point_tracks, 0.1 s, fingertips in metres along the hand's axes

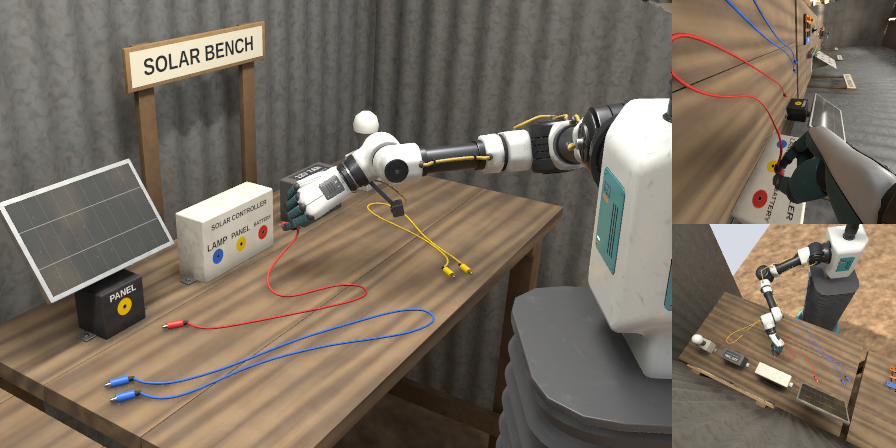R -85 -1 1467, -64 42 65, -55 33 -76, 1, tips 15 37 124, 15 60 126, 7 45 63, -10 43 56, -22 41 51. Base. Camera 1539, 2 -91 -40
0: (330.3, 194.8, 1.390)
1: (294.3, 220.8, 1.475)
2: (287.9, 224.3, 1.459)
3 thumb: (0.015, 0.037, 0.124)
4 index: (0.015, 0.060, 0.126)
5 middle: (0.007, 0.045, 0.063)
6 ring: (-0.010, 0.043, 0.056)
7 little: (-0.022, 0.041, 0.051)
base: (0.000, 0.000, 0.000)

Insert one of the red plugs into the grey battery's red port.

0: (330.2, 194.8, 1.390)
1: (294.0, 220.8, 1.475)
2: (287.8, 224.3, 1.459)
3 thumb: (0.016, 0.044, 0.122)
4 index: (0.017, 0.051, 0.123)
6 ring: (-0.010, 0.042, 0.056)
